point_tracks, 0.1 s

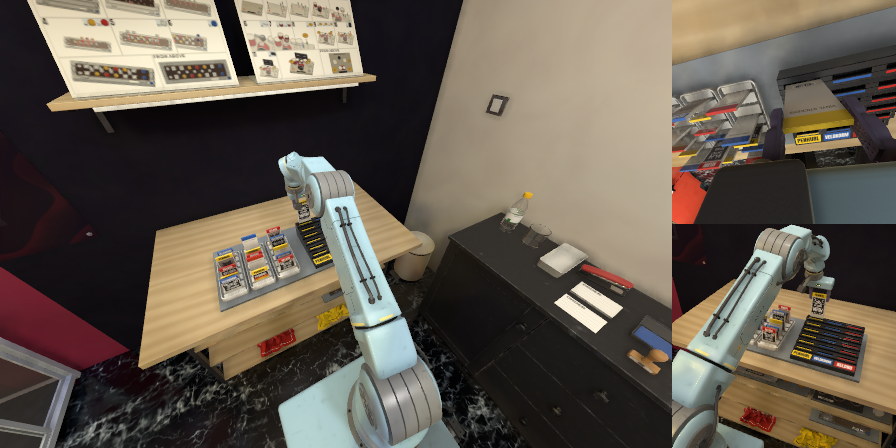R -166 -77 934, -7 65 76, 89 -31 34, 57. Base. Camera 739, 0 -76 -65
0: (293.2, 182.0, 0.843)
1: (286.3, 207.2, 0.921)
2: (303.9, 202.1, 0.947)
base: (0.000, 0.000, 0.000)

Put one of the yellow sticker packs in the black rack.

0: (292.8, 182.1, 0.842)
1: (286.3, 207.2, 0.920)
2: (303.3, 202.3, 0.946)
